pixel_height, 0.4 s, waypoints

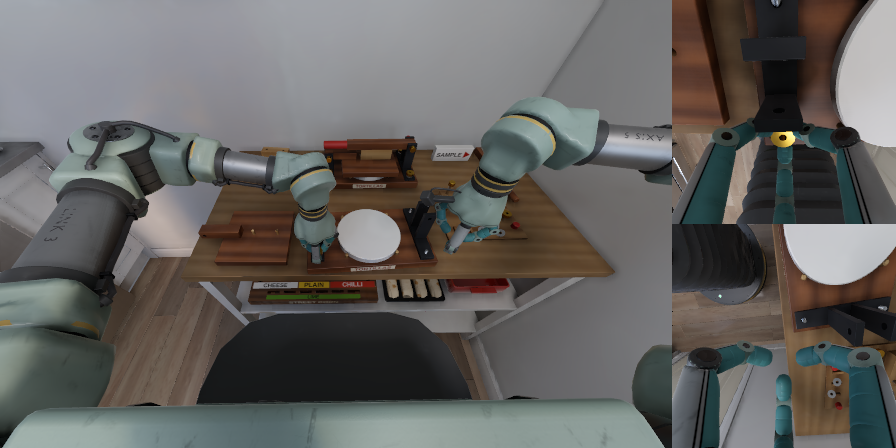R 252 395 284, 0 100 0, 58 0 82, 29, tips 0 -22 132, 20 11 132, -19 11 132. L -48 493 318, 0 100 -1, 85 1 52, 19, tips 0 17 145, 16 -10 145, -15 -7 145. Base. Camera 553, 0 77 64, 100 0 0

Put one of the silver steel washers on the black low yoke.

R452238158500500500501t500500500i500500500m500500500 L315251060503534500508t500505501i504499500m496498500 B500500500
